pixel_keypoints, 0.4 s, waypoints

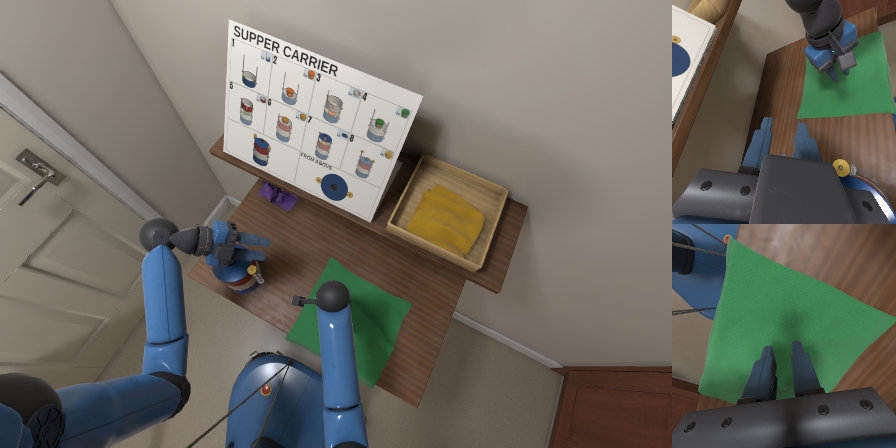R -8 250 930, -1 39 92, -10 -92 39, 22. L -182 60 801, 83 16 54, -37 87 32, 30. Base. Camera 1037, 2 -40 -92

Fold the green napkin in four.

R480599544479623539483602538 B500500500
